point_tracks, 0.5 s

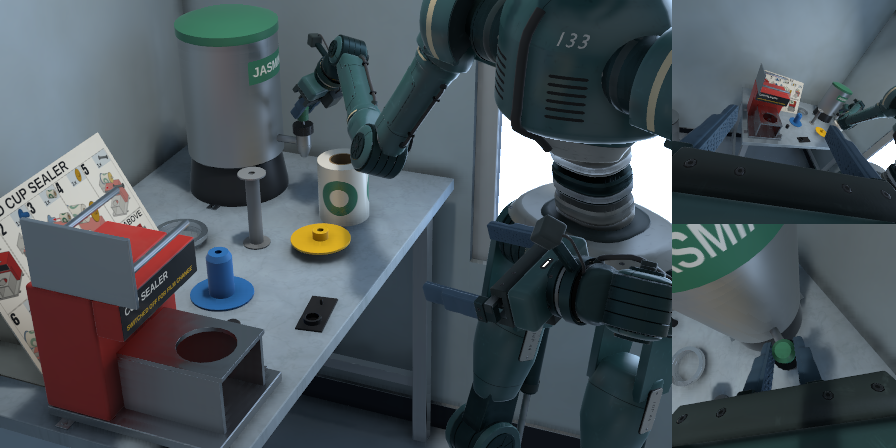R -70 -240 2342, -45 45 78, 70 -37 61, 25. L 144 41 1222, -72 -18 67, 64 -54 55, 110. Base. Camera 1114, -3 -88 -48
0: (327.0, 76.9, 2.249)
1: (293.9, 111.7, 2.328)
2: (309.4, 105.1, 2.356)
10: (560.9, 284.3, 1.142)
11: (500.5, 228.5, 1.258)
12: (431.4, 294.5, 1.187)
base: (0.000, 0.000, 0.000)

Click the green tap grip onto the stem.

0: (326.7, 80.7, 2.255)
1: (298.2, 114.3, 2.340)
2: (305.2, 111.4, 2.353)
10: (560.0, 283.0, 1.142)
11: (499.7, 227.6, 1.258)
12: (430.6, 293.4, 1.187)
